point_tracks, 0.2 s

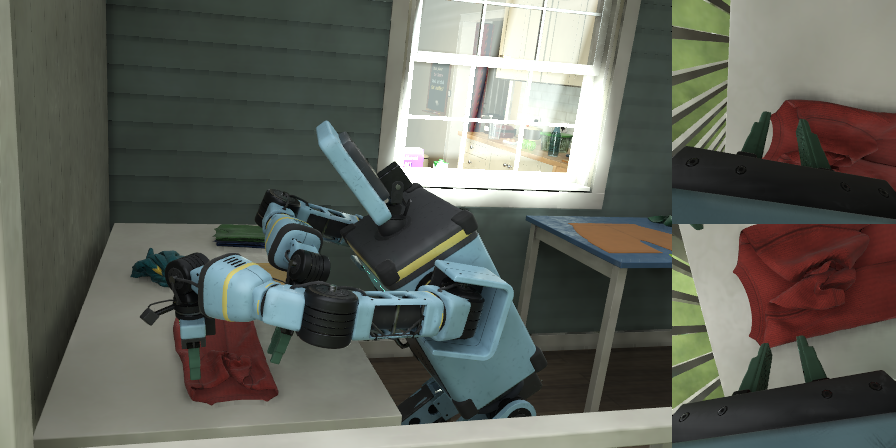R -134 284 1374, -37 91 16, -25 -26 93, 33. L -290 297 1287, -1 96 27, -25 -26 93, 34. Base. Camera 1514, 8 -96 -26
0: (293.5, 303.5, 1.354)
1: (275.7, 358.0, 1.349)
2: (271.9, 346.9, 1.398)
10: (190.7, 313.5, 1.255)
11: (193.3, 361.2, 1.313)
12: (194.4, 373.9, 1.262)
base: (0.000, 0.000, 0.000)

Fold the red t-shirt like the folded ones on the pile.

0: (292.7, 305.8, 1.352)
1: (274.8, 360.4, 1.346)
2: (271.1, 349.3, 1.396)
10: (190.9, 314.8, 1.261)
11: (193.4, 362.8, 1.317)
12: (194.4, 374.6, 1.268)
